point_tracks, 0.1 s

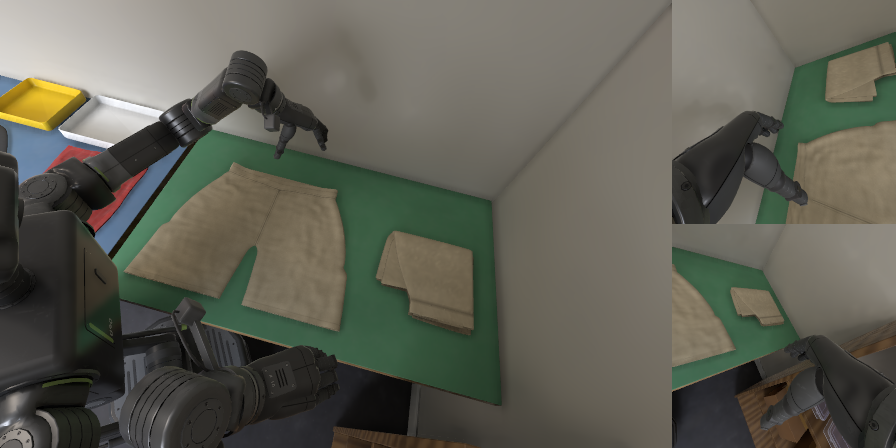R -73 235 481, -10 53 84, 92 -28 28, 96, tips 15 -12 123, 21 106 124, 4 106 125, -13 107 122, -28 104 102. L -87 -183 763, -10 53 84, -92 27 -29, 96, tips 15 12 123, 21 -106 124, 4 -106 125, -13 -107 122, -28 -104 102. Base. Camera 885, 11 -53 -84
0: (285.5, 362.3, 0.380)
1: (251.0, 390.4, 0.465)
2: (322.9, 359.4, 0.498)
3: (0.015, -0.012, 0.123)
4: (0.021, 0.106, 0.124)
5: (0.004, 0.106, 0.125)
6: (-0.013, 0.107, 0.122)
7: (-0.028, 0.104, 0.102)
10: (300.2, 107.4, 0.662)
11: (276.8, 153.7, 0.746)
12: (321.6, 144.0, 0.779)
13: (0.015, 0.012, 0.123)
14: (0.021, -0.106, 0.124)
15: (0.004, -0.106, 0.125)
16: (-0.013, -0.107, 0.122)
17: (-0.028, -0.104, 0.102)
base: (0.000, 0.000, 0.000)

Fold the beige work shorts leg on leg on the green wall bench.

0: (291.4, 361.3, 0.384)
1: (255.5, 389.5, 0.468)
2: (326.6, 358.8, 0.502)
10: (303.6, 108.8, 0.666)
11: (279.6, 154.5, 0.749)
12: (324.0, 145.1, 0.783)
base: (0.001, 0.000, 0.000)
